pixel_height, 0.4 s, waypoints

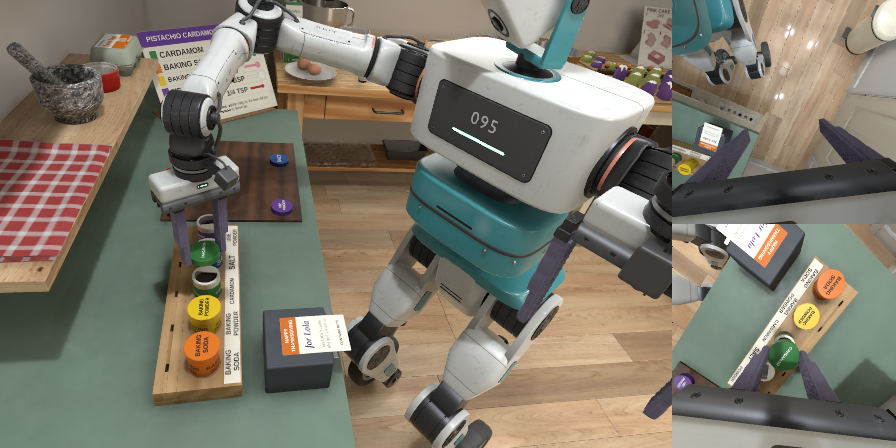R -176 540 578, 1 100 0, -78 0 -62, 54. L 304 353 272, 0 100 0, 64 0 -76, 128. Base. Camera 684, 7 62 78, 99 -11 0

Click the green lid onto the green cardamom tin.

R203258123499500500490 L587351331500500500500 B500500500
